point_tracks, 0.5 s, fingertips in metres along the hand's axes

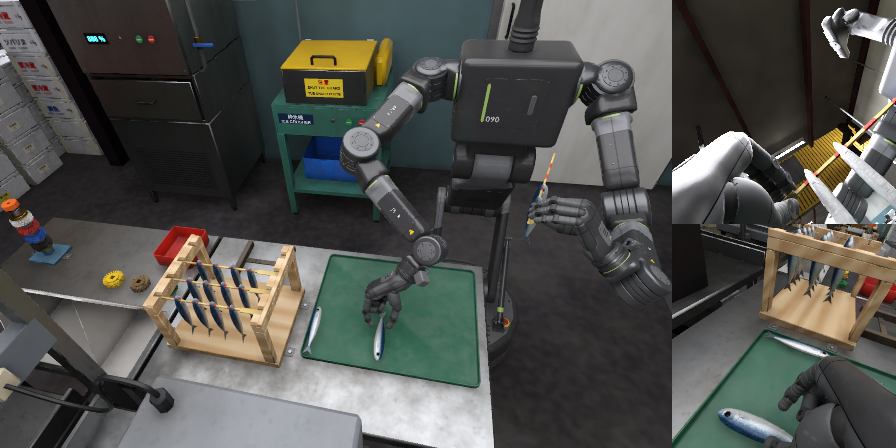R 108 242 945, -1 95 31, -98 -7 17, 16, tips 15 25 124, 15 69 125, 6 44 74, -10 40 66, -22 39 60. L 412 -27 789, -78 -23 58, 13 85 50, 0, tips 15 -39 124, 21 -54 126, 4 -51 125, -13 -48 122, -27 -49 109. Base. Camera 876, -7 -73 -68
0: (381.5, 277.3, 0.908)
1: (386.5, 322.7, 0.942)
2: (371.7, 321.0, 0.948)
3 thumb: (0.015, 0.025, 0.124)
4 index: (0.015, 0.069, 0.125)
5 middle: (0.006, 0.044, 0.074)
6 ring: (-0.010, 0.040, 0.066)
7 little: (-0.022, 0.039, 0.060)
10: (606.7, 223.2, 0.720)
11: (536.1, 214.1, 0.795)
12: (537.4, 205.6, 0.784)
13 thumb: (0.015, -0.039, 0.124)
14 index: (0.021, -0.054, 0.126)
15 middle: (0.004, -0.051, 0.125)
16 ring: (-0.013, -0.048, 0.122)
17 little: (-0.027, -0.049, 0.109)
base: (0.000, 0.000, 0.000)

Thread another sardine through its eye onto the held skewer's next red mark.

0: (380.9, 285.2, 0.929)
1: (386.1, 329.1, 0.963)
2: (371.6, 327.6, 0.969)
3 thumb: (0.015, 0.026, 0.124)
4 index: (0.015, 0.067, 0.125)
5 middle: (0.006, 0.044, 0.075)
10: (606.7, 223.3, 0.720)
11: (536.0, 214.2, 0.794)
12: (537.4, 205.6, 0.784)
13 thumb: (0.015, -0.055, 0.118)
14 index: (0.020, -0.046, 0.123)
15 middle: (0.004, -0.046, 0.123)
16 ring: (-0.012, -0.046, 0.121)
